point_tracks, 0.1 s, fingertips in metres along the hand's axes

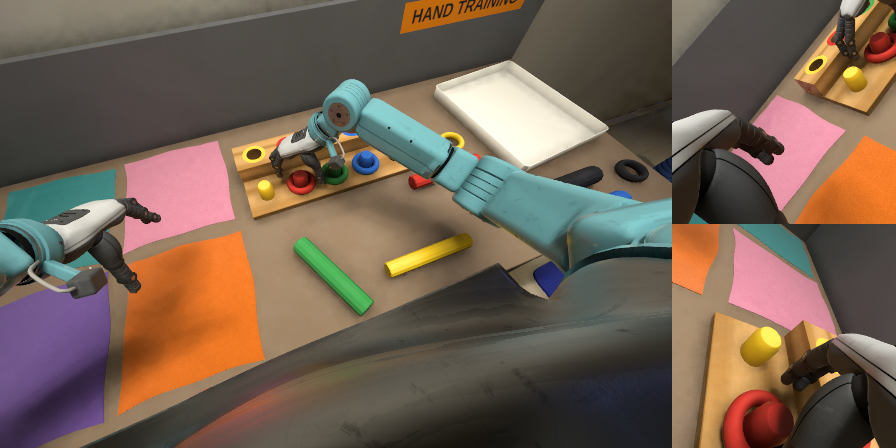R -86 -117 619, 0 48 88, -97 -20 11, 89, tips 15 -4 125, 21 97 125, 4 103 125. L -306 40 407, 0 49 87, 12 87 -48, 96, tips 15 12 123, 21 -106 124, 4 -106 125. Base. Head -22 61. Camera 1338, 0 -49 -87
0: (291.8, 135.4, 0.514)
1: (321.0, 178.4, 0.613)
2: (277.5, 170.4, 0.625)
3 thumb: (0.015, -0.004, 0.125)
4 index: (0.021, 0.097, 0.125)
5 middle: (0.004, 0.103, 0.125)
10: (74.1, 207.1, 0.302)
11: (131.9, 284.1, 0.379)
12: (149.6, 216.7, 0.435)
13 thumb: (0.015, 0.012, 0.123)
14 index: (0.021, -0.106, 0.124)
15 middle: (0.004, -0.106, 0.125)
base: (0.000, 0.000, 0.000)
head: (-0.388, 1.063)

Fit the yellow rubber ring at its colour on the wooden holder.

0: (289.3, 122.0, 0.486)
1: (320.1, 169.3, 0.585)
2: (275.2, 161.4, 0.596)
5 middle: (0.004, 0.099, 0.125)
10: (74.0, 207.2, 0.302)
11: (131.9, 284.2, 0.379)
12: (149.6, 216.8, 0.435)
